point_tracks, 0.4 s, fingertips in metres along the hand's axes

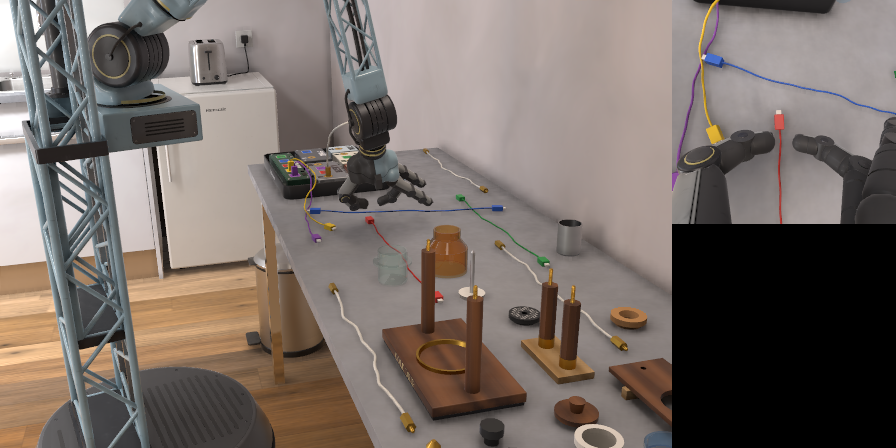R 87 -46 1751, 4 64 76, 98 -17 9, 20, tips 0 -23 158, 30 125 157, 0 21 160, -30 125 156. Base. Camera 599, -3 -94 -33
0: (371.6, 167.8, 1.660)
1: (363.6, 204.9, 1.749)
2: (380.3, 202.0, 1.753)
3 thumb: (0.000, -0.023, 0.158)
4 index: (0.030, 0.125, 0.157)
5 middle: (0.000, 0.021, 0.160)
6 ring: (-0.030, 0.125, 0.156)
base: (0.000, 0.000, 0.000)

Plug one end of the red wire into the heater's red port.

0: (378.1, 176.6, 1.671)
1: (364.1, 213.7, 1.755)
2: (379.4, 209.6, 1.768)
6 ring: (-0.030, 0.125, 0.157)
